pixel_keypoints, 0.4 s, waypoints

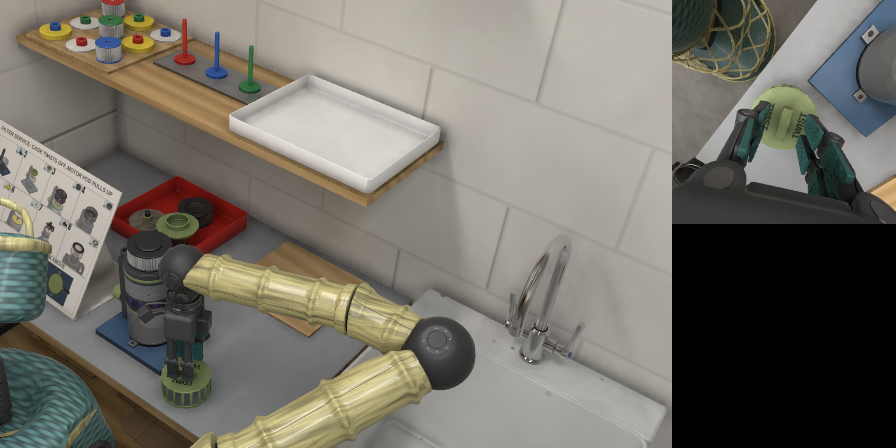R -293 267 1607, -9 81 58, 17 -56 81, 46. Base. Camera 1261, 10 -81 -58

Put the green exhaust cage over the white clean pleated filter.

R349642505345726506355694503 B500500500
